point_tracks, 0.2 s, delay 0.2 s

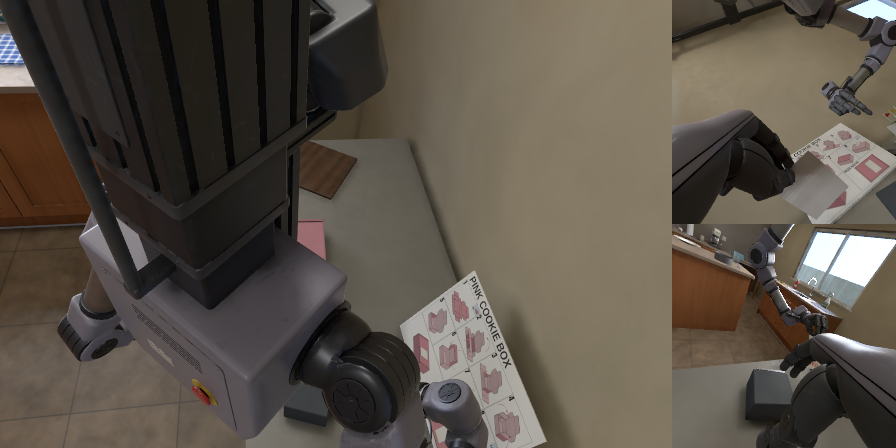R 63 392 1025, -36 63 69, -74 -65 20, 78, tips 15 0 124, 25 93 125, 5 93 125, -11 40 66, -27 37 59. L -143 196 1197, 80 51 32, -56 45 70, 0, tips 15 -42 123, 21 -54 124, 5 -51 125, -12 -43 55, -28 -40 51. Base. Camera 1252, 8 -64 -76
0: (389.5, 385.1, 0.942)
1: (382.0, 424.3, 1.015)
2: (347.4, 391.1, 1.035)
3: (0.015, 0.000, 0.124)
4: (0.025, 0.093, 0.125)
5: (0.005, 0.093, 0.125)
6: (-0.011, 0.040, 0.066)
7: (-0.027, 0.037, 0.059)
10: (235.3, 279.4, 1.159)
11: (275.4, 303.5, 1.204)
12: (279.2, 300.8, 1.190)
13: (0.015, -0.042, 0.123)
14: (0.021, -0.054, 0.124)
15: (0.005, -0.051, 0.125)
16: (-0.012, -0.043, 0.055)
17: (-0.028, -0.040, 0.051)
base: (0.000, 0.000, 0.000)

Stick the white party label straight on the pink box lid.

0: (389.0, 385.5, 0.942)
1: (381.4, 424.6, 1.015)
2: (347.0, 391.5, 1.034)
4: (0.025, 0.092, 0.126)
6: (-0.012, 0.040, 0.066)
7: (-0.027, 0.037, 0.058)
10: (234.8, 279.7, 1.159)
11: (274.9, 303.8, 1.204)
12: (278.7, 301.1, 1.190)
13: (0.015, -0.054, 0.119)
14: (0.020, -0.045, 0.121)
15: (0.005, -0.044, 0.121)
17: (-0.027, -0.040, 0.051)
base: (0.016, 0.001, 0.000)
